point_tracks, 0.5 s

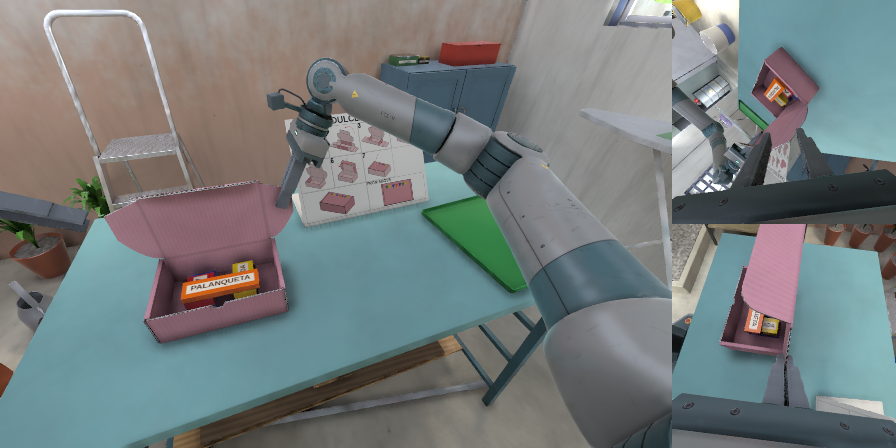R -119 -50 632, -41 80 42, -30 -56 77, 2. L -454 -6 507, 80 24 54, -59 27 76, 44. Base. Head -21 37. Camera 1315, 0 -79 -61
0: (300.9, 150.6, 0.581)
1: (281.8, 202.9, 0.623)
2: (280.2, 197.8, 0.640)
10: (-23.0, 200.2, 0.442)
11: (79.1, 224.6, 0.531)
12: (76.0, 214.5, 0.483)
base: (0.000, 0.000, 0.000)
head: (-0.360, 0.650)

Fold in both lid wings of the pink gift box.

0: (300.9, 150.6, 0.581)
1: (281.7, 202.7, 0.624)
2: (280.2, 198.1, 0.639)
10: (-9.5, 184.7, 0.451)
11: (80.2, 220.0, 0.548)
12: (72.9, 231.8, 0.498)
